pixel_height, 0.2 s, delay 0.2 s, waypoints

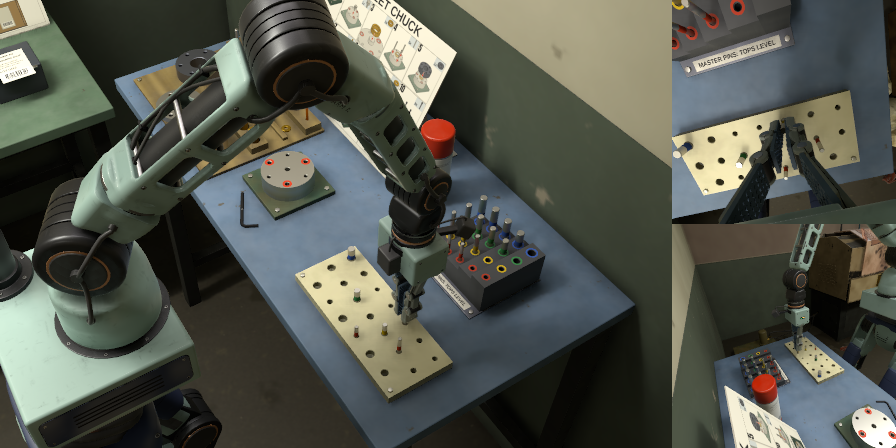R 106 1039 777, 0 100 1, 52 1 -85, 7. Base. Camera 1080, 0 74 68, 100 1 0

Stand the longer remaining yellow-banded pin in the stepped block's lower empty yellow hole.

R406298062498500500494 B500500500
